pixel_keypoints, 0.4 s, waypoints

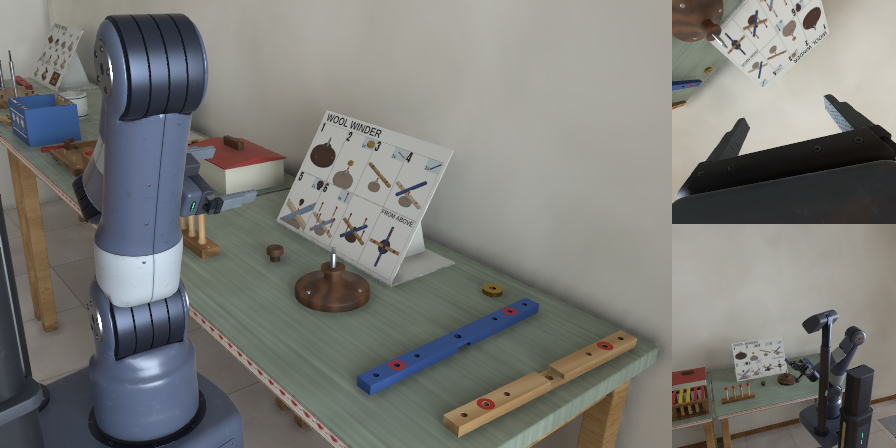R -180 -83 1097, 67 -19 71, -64 -64 43, 110. Base. Camera 625, 3 -92 -38

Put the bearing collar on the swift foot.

R331460508 B500500500
